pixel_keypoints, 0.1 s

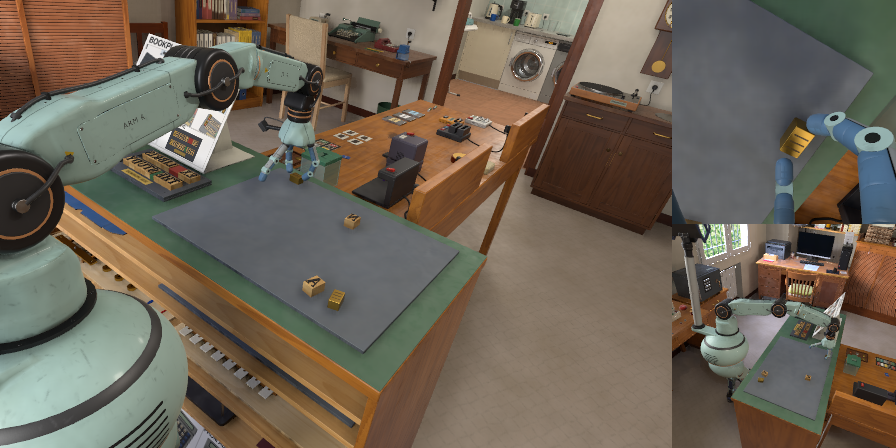R -114 -137 1194, -14 85 51, 63 -32 71, 101, tips 0 -111 126, 28 16 147, -27 16 146. Base. Camera 1412, 14 -85 -51

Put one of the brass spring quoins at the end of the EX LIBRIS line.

R461363503440435501473418505t500500500i500500500m500500500
